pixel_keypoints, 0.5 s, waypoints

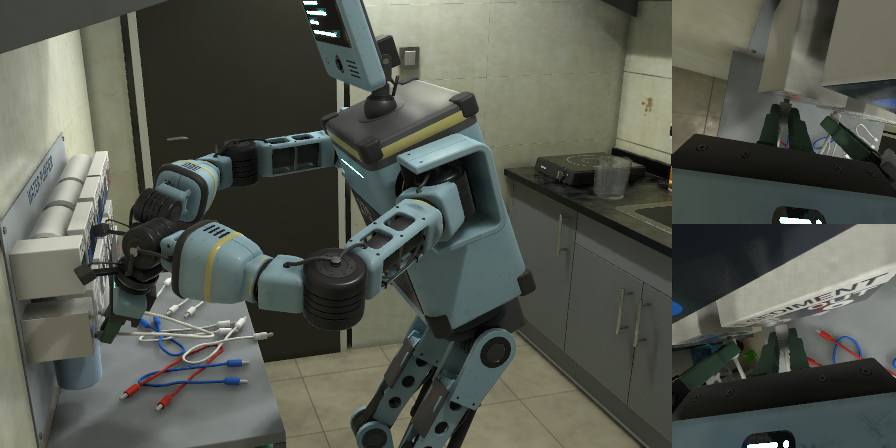R -419 165 1290, -38 92 -12, -22 4 98, 14. L -396 187 1197, -49 75 45, -24 -61 76, 14. Base. Camera 1532, -1 -95 -31

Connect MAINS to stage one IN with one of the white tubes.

R291545498263632502264631491 L285588497259654491258667500 B500500500
